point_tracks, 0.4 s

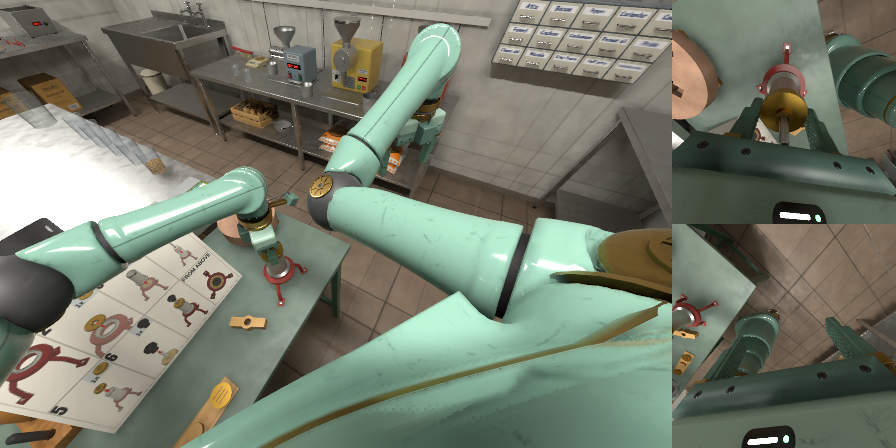R 162 -145 537, 0 62 79, 90 -34 27, 110. L -167 66 573, 0 62 79, 41 72 -57, 58. Base. Camera 682, 0 -62 -79
0: (416.8, 112.1, 0.443)
1: (379.5, 170.1, 0.520)
2: (423.9, 155.3, 0.555)
10: (256.8, 219.2, 0.479)
11: (273.6, 261.3, 0.551)
12: (266.1, 237.4, 0.595)
base: (0.000, 0.000, 0.000)

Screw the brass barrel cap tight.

10: (256.2, 219.6, 0.480)
11: (260.6, 260.4, 0.554)
12: (278.3, 239.0, 0.594)
